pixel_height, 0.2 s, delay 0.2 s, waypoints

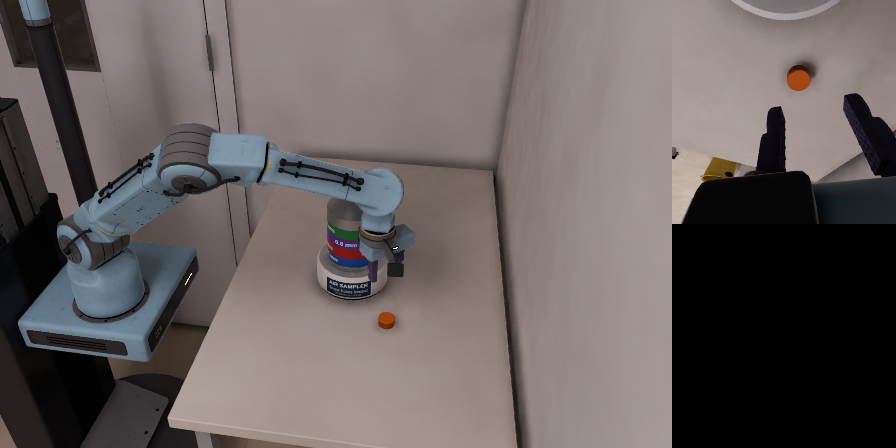R 74 770 920, -1 100 1, 86 0 51, 48. Base. Camera 890, 0 58 82, 100 0 0

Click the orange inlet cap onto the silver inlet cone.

R378296076499500500500 B500500500
